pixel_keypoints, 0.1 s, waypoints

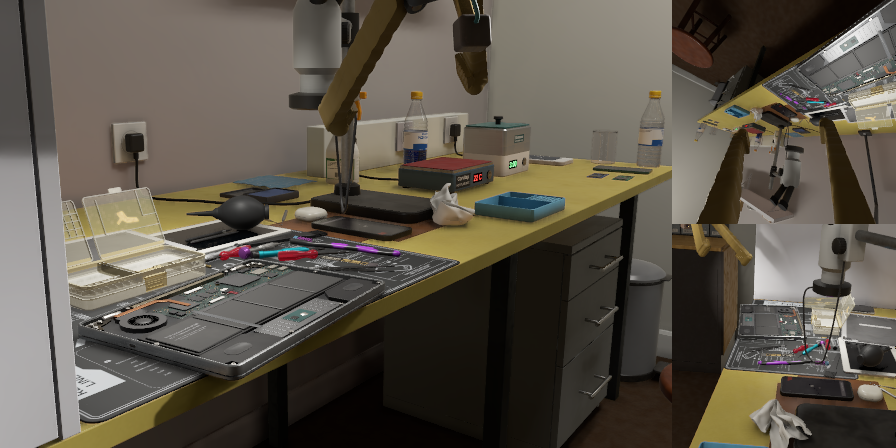R 75 -140 768, -5 37 93, -94 31 -17, 140. Camera 274, 0 -98 -22

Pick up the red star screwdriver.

R565274547613360534478333557
